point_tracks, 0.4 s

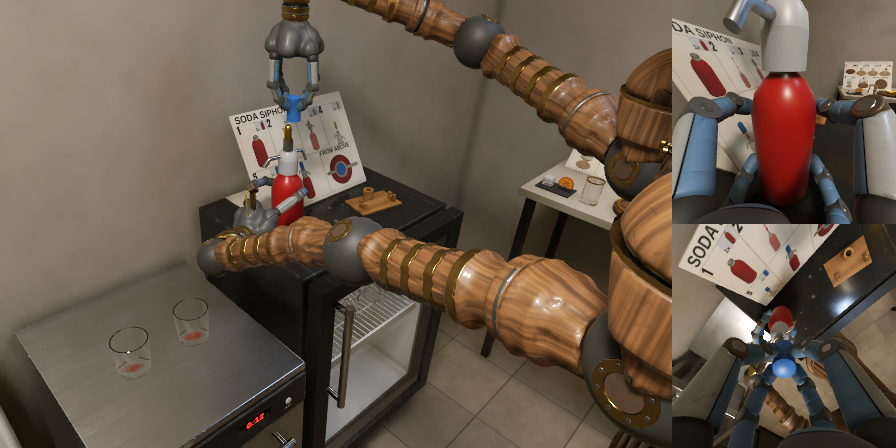R -99 -289 1168, -6 86 51, 70 40 -59, 28, tips 0 -23 179, 23 0 179, 0 24 179, -24 0 179. L -129 -51 1290, 46 -44 77, 67 -41 -63, 111, tips 0 66 178, 66 -1 179, 2 -65 179, -64 1 178. Base. Camera 724, 6 -85 -52
0: (293.8, 47.1, 1.107)
1: (286.3, 97.6, 1.182)
2: (299.6, 102.7, 1.154)
3: (0.000, -0.023, 0.179)
4: (0.023, 0.000, 0.179)
5: (0.000, 0.024, 0.179)
6: (-0.024, 0.000, 0.179)
10: (258.6, 223.6, 1.197)
11: (301.1, 192.2, 1.249)
12: (270.7, 213.9, 1.331)
13: (0.000, 0.066, 0.178)
14: (0.066, -0.001, 0.179)
15: (0.002, -0.065, 0.179)
16: (-0.064, 0.001, 0.178)
base: (0.000, 0.000, 0.000)

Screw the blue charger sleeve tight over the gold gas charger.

0: (288.7, 44.0, 1.090)
1: (283.5, 96.0, 1.162)
2: (292.9, 99.6, 1.143)
3: (0.000, -0.015, 0.175)
4: (0.010, 0.000, 0.173)
5: (0.000, 0.013, 0.173)
6: (-0.011, 0.000, 0.173)
10: (258.7, 224.2, 1.198)
11: (299.4, 194.3, 1.255)
12: (272.4, 213.3, 1.327)
13: (0.002, 0.039, 0.172)
14: (0.025, 0.019, 0.164)
15: (-0.021, -0.026, 0.165)
16: (-0.028, -0.020, 0.166)
